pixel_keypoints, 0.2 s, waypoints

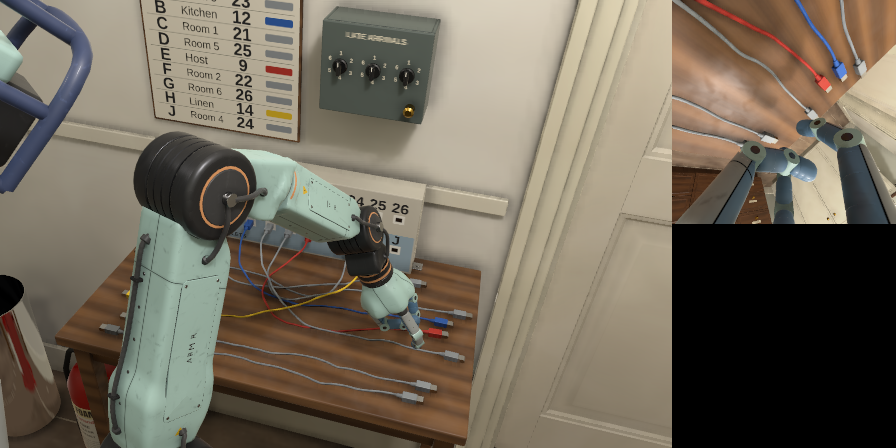R 129 200 1072, 40 76 52, 92 -32 -23, 34, tips 0 25 111, 21 13 146, -21 12 146. Base. Camera 843, 6 -82 -57

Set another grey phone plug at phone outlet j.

R553619485562697483593689474t500500500i500500500m500500500 B499500500
